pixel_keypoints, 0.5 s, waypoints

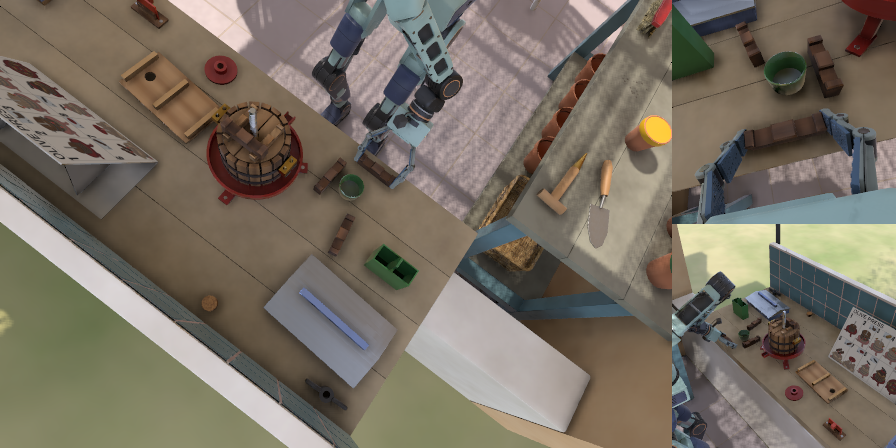R 110 -147 1103, -51 67 54, -79 -62 3, 109. Base. Camera 1019, 16 -25 -96

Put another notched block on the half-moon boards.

R533299356526386365487341365
